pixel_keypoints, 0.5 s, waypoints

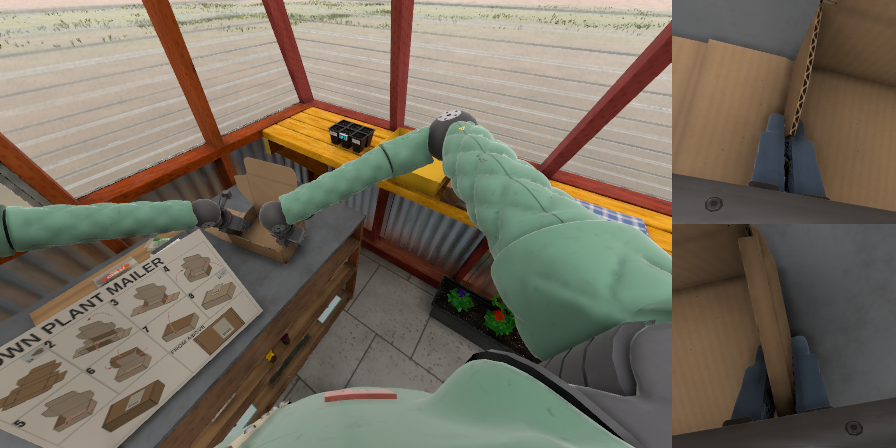R -148 70 819, 11 44 89, 93 28 -25, 14. L -353 4 879, 22 17 96, 92 28 -26, 3. Base. Head -13 47. Camera 1475, 0 -67 -74

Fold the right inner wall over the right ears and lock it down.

R449507499454525501464530498 L389492502413502500406499504 B500500500
